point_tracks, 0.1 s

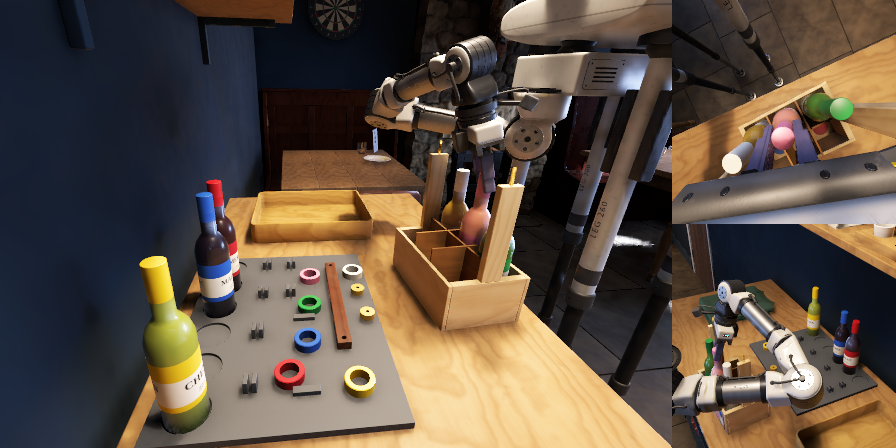R 289 -78 656, 28 88 37, -6 40 -91, 25. Base. Camera 427, 2 -92 -40
0: (476.5, 120.8, 0.611)
1: (480.7, 179.2, 0.676)
2: (488.6, 186.1, 0.635)
base: (0.000, 0.000, 0.000)

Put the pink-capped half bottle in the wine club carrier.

0: (474.6, 124.2, 0.614)
1: (481.1, 183.9, 0.668)
2: (484.6, 187.0, 0.649)
